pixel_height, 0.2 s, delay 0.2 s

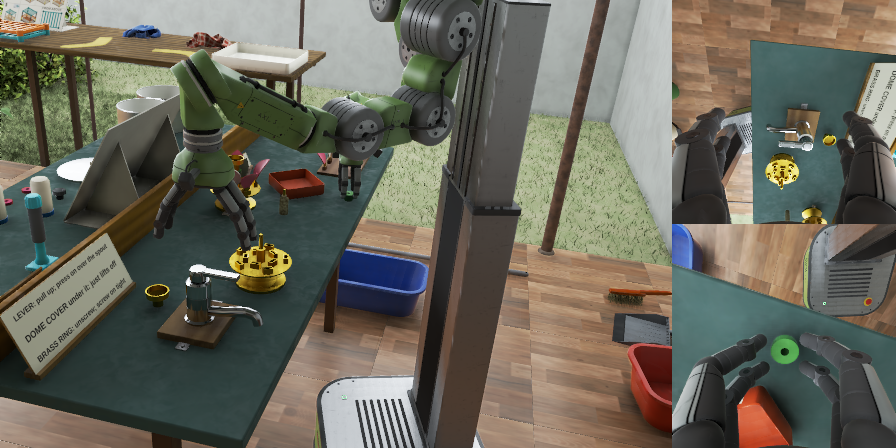R 84 765 1816, 0 100 0, 9 0 -100, 36, tips 18 -26 146, 18 26 147, -18 26 147, -18 -26 147. L -185 503 981, 0 100 0, -99 0 17, 126, tips 18 74 147, 18 -74 147, -18 -74 147, -18 74 147. Base. Camera 796, 3 43 90, 100 -6 0

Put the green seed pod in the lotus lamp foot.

R347193021500500500499t500500500i500500500m500500500r500500500 L205231293 B500500500
